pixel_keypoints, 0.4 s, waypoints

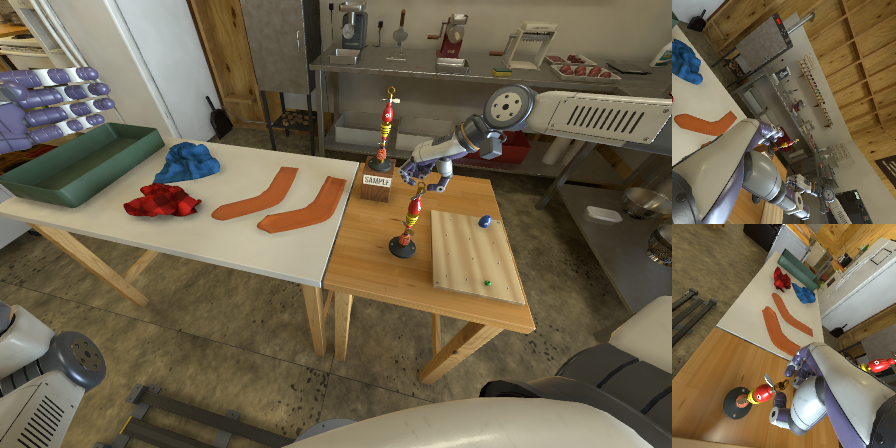R 199 -84 579, 0 68 73, -90 -31 30, 14, tips 18 26 107, 17 67 107, 6 44 74, -10 41 66, -22 40 59. L -293 -146 257, 97 -22 11, 22 56 -80, 96, tips 15 12 123, 21 -106 124, 4 -106 125, -13 -107 122, -28 -104 102. Camera 1386, 0 -69 -73

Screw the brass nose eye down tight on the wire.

R596375500586444514576448486t500505499i501493500m500500499r500500500l500500499 L115320501
